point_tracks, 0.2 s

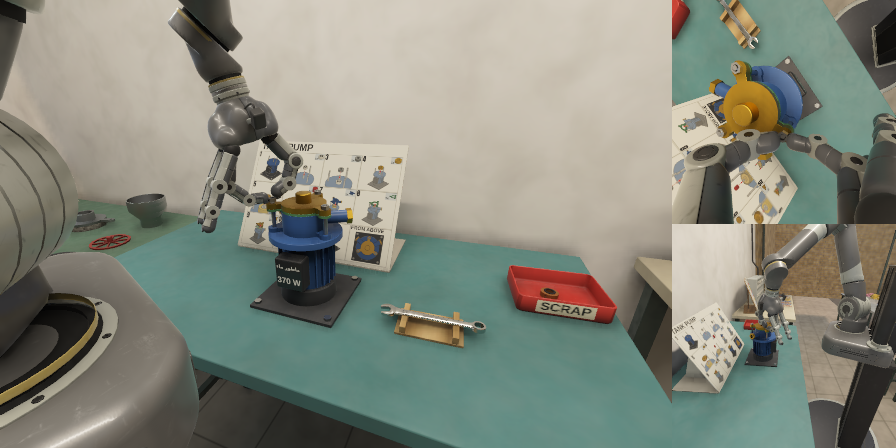R -119 -46 590, 28 89 36, -84 40 -35, 7, tips 0 -17 158, 30 117 164, 0 13 160, -30 118 163. Camera 371, -2 -93 -36
0: (244.9, 132.3, 0.547)
1: (276.4, 195.0, 0.594)
2: (263.0, 200.5, 0.585)
3: (0.000, -0.017, 0.158)
4: (0.030, 0.117, 0.164)
5: (0.000, 0.013, 0.160)
6: (-0.030, 0.118, 0.163)

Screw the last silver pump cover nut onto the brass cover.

0: (245.0, 132.9, 0.548)
1: (274.9, 196.7, 0.590)
2: (264.5, 199.8, 0.591)
3: (0.000, -0.012, 0.156)
4: (0.030, 0.112, 0.167)
5: (0.000, 0.006, 0.156)
6: (-0.030, 0.110, 0.168)
